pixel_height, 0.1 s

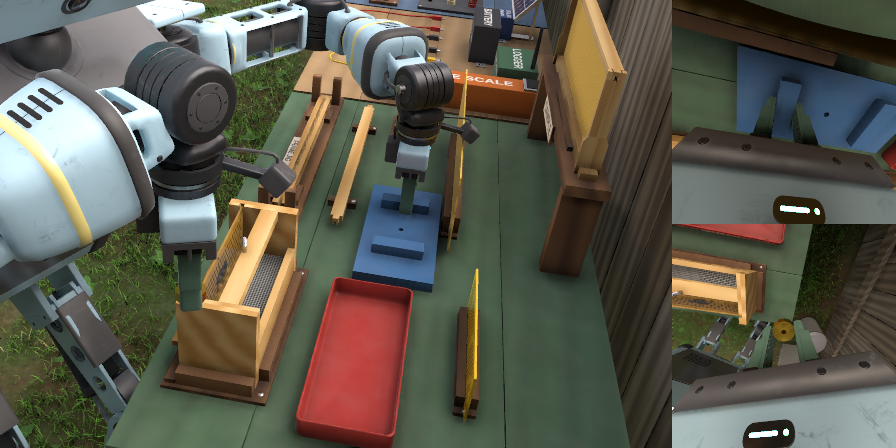R -109 480 572, 0 100 0, 21 0 -98, 28. L 169 668 1047, 1 100 -1, -17 -1 -99, 23. Base. Camera 698, 4 57 82, 100 -8 0

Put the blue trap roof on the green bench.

R189285218500500500472 L406201029500500500514 B500500500
